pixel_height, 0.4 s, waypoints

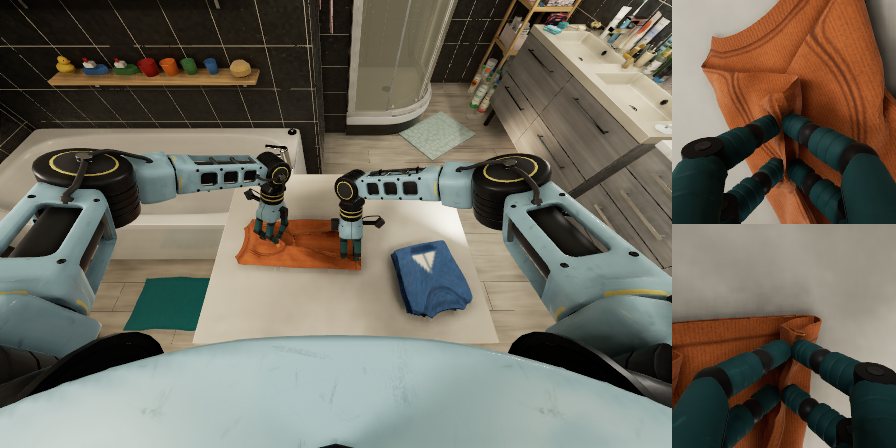R 40 626 254, 0 89 -45, 1 -45 -89, 0, tips 18 -3 130, 19 12 130, -19 5 129, -19 -11 129. L -195 607 306, -19 92 -36, 45 40 80, 0, tips 20 6 131, 19 -9 132, -19 -5 132, -19 9 131. Base. Head 0 60. Camera 657, 0 87 50, 100 0 0

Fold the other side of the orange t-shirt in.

R348253026497500500500t500526481i500460471m500465472r500535474 L272235039499502501501t499470479i500543465m500543462r500458466 B500500500
